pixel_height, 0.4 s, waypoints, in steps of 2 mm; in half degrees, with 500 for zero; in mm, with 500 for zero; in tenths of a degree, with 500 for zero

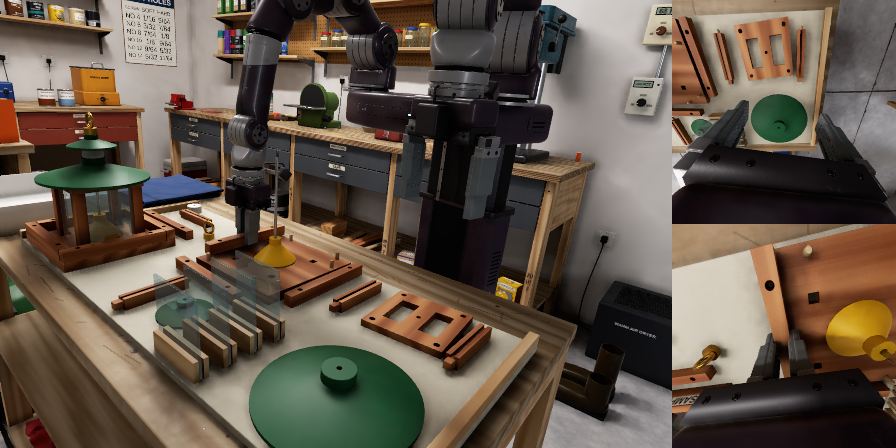R -171 325 878, -1 100 0, 75 1 -66, 18. L 141 128 531, 0 100 0, 59 0 -81, 94. Base. Camera 1175, 2 31 95, 100 -7 0

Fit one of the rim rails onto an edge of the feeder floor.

R246238422500500500482 B500500500
